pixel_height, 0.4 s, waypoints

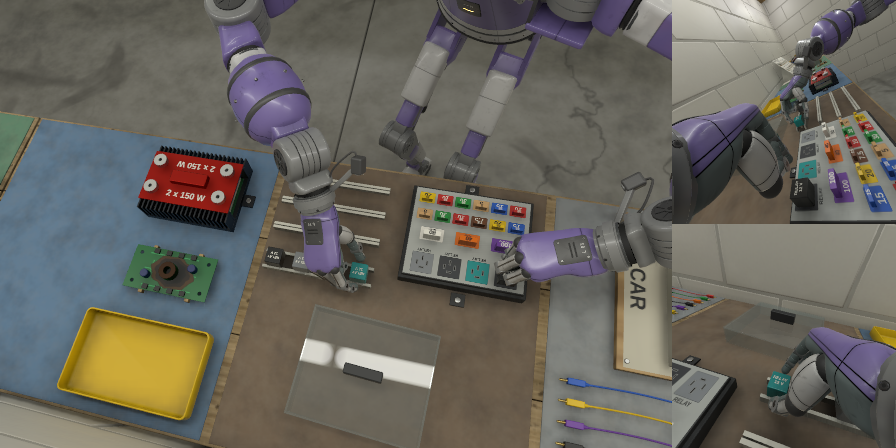R -40 791 236, 42 90 -15, -24 -6 -97, 24, tips 15 20 125, 15 74 126, 6 44 74, -10 40 66. L 193 725 222, -35 94 5, 93 34 12, 0, tips 21 -44 81, 18 -48 125, 6 -43 74, -10 -40 66. Base. Camera 827, -9 92 38, 100 9 0

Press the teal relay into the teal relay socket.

R355270037500500500491t500506500i500494500m500500500r500500500 L506262102t500500500i500500500m500500499r500500500 B500500500
